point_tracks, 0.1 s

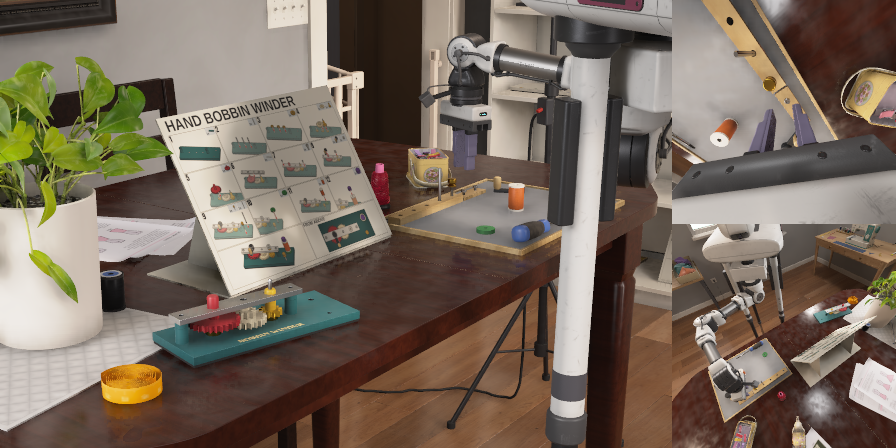R 258 -124 2259, 0 96 27, -51 -23 83, 25. Base. Camera 583, -1 -96 -27
0: (464.9, 102.3, 2.227)
1: (469.9, 163.4, 2.240)
2: (456.5, 159.4, 2.277)
base: (0.000, 0.000, 0.000)

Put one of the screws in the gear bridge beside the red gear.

0: (465.6, 105.0, 2.233)
1: (470.6, 165.9, 2.247)
2: (457.2, 161.7, 2.284)
